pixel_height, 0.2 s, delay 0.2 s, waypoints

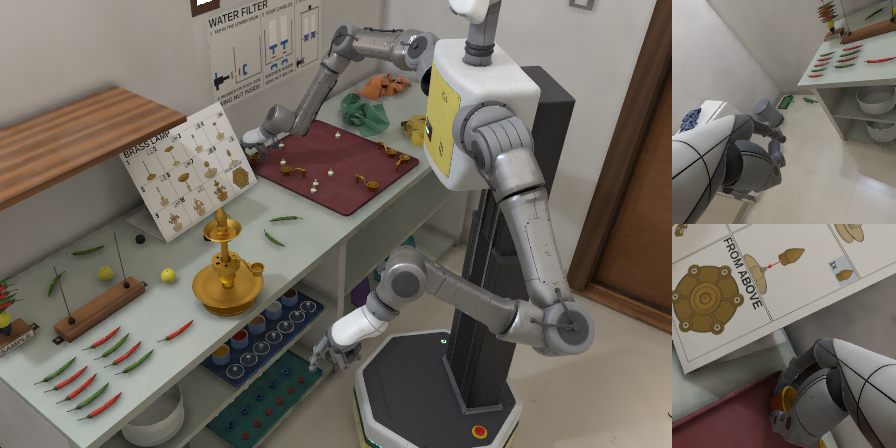R -261 1161 1929, 5 96 29, -99 0 16, 18, tips 16 35 132, 25 69 134, 6 70 135, -11 45 62. L 47 957 823, 5 100 -2, 94 -4 33, 0, tips 27 -85 102, 31 -119 131, 6 -43 70, -11 -41 64. Base. Camera 1189, 1 60 80, 100 -2 0

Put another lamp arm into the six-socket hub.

R254159029500500500499t500499500i499501499m500500499r500501500 L347363232500501500500t500501501i500501500m500501499r500500501 B500500500
